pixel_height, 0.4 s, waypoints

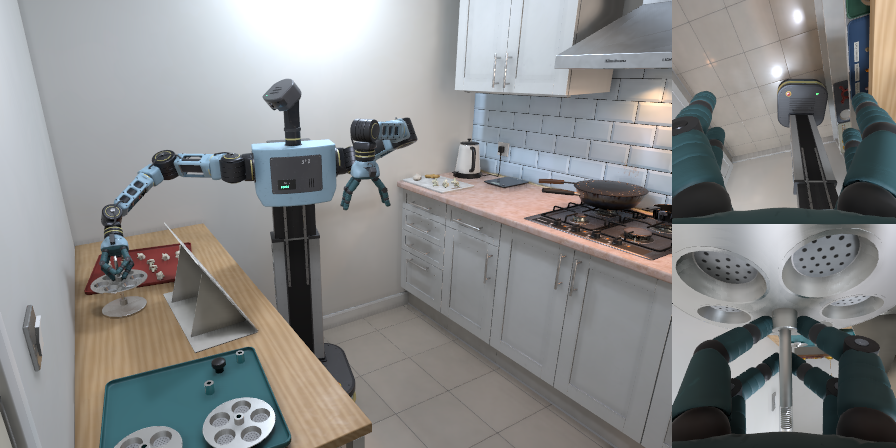R -733 629 1357, 27 68 -68, 93 -1 37, 15, tips 19 -15 131, 19 16 131, -19 6 128, -19 -6 128. L 81 403 1348, 0 100 0, -98 0 -20, 112, tips 19 66 131, 19 -66 131, -19 -66 131, -19 66 131. Base. Camera 760, -1 33 94, 100 3 0

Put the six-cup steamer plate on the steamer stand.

R120287080500500500485t500509497i501484493m500493497r500507497 L364202357 B500500500
